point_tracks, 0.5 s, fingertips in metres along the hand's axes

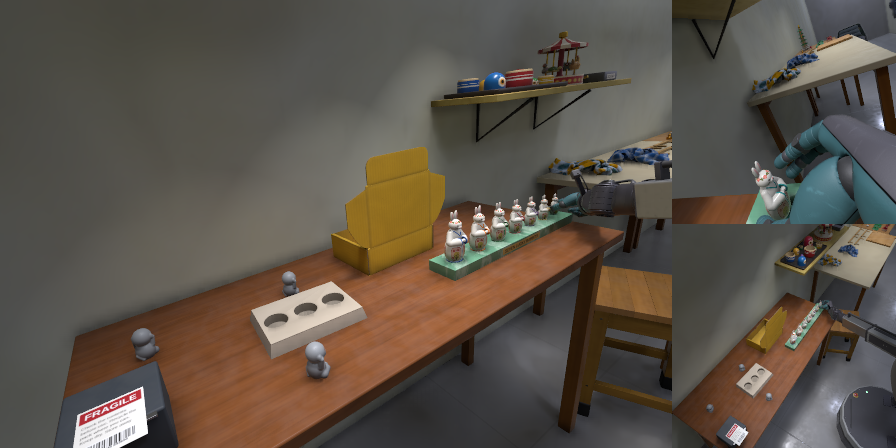R 690 -57 1049, -32 23 92, 89 -27 37, 47, tips 15 15 122, 24 77 123, 6 77 123, -8 30 73, -18 32 65. Base. Camera 415, -10 -94 -33
0: (596.9, 192.7, 0.939)
1: (550.1, 207.4, 1.037)
2: (563.9, 202.0, 1.062)
3 thumb: (0.015, 0.015, 0.122)
4 index: (0.024, 0.077, 0.123)
5 middle: (0.006, 0.077, 0.123)
6 ring: (-0.008, 0.030, 0.073)
7 little: (-0.018, 0.032, 0.065)
base: (0.000, 0.000, 0.000)

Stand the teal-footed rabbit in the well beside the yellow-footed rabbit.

0: (603.7, 192.6, 0.923)
1: (555.8, 207.4, 1.021)
2: (569.0, 202.2, 1.045)
3 thumb: (0.015, 0.017, 0.121)
6 ring: (-0.008, 0.031, 0.077)
7 little: (-0.018, 0.033, 0.069)
